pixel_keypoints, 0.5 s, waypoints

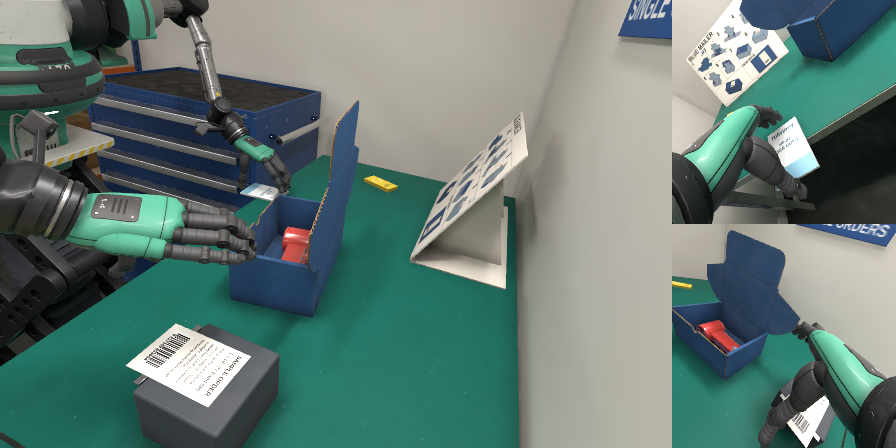R -182 45 477, 16 62 76, 97 -24 -1, 96, tips 15 -35 107, 21 128 108, 4 129 109, -12 129 105, -30 124 84. L -196 -96 1029, 8 91 41, -92 -9 38, 96, tips 15 16 121, 21 -109 122, 4 -109 124, -13 -111 120, -28 -108 100. Base. Camera 1244, 9 -87 -48

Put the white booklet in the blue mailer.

R297453500t500499499m500501500l500500500 L398385523403455512436438503t500493503i500506503m500511502r500510502l500509506 B500500500
